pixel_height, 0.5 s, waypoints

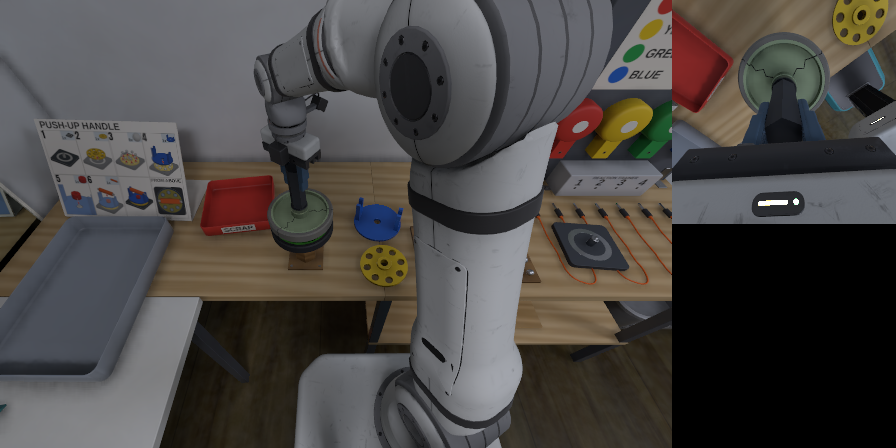R -87 444 479, 0 100 0, 82 0 -57, 32. Base. Camera 742, 0 78 63, 100 0 0

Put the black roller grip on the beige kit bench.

R294175315500500500468 B500500500
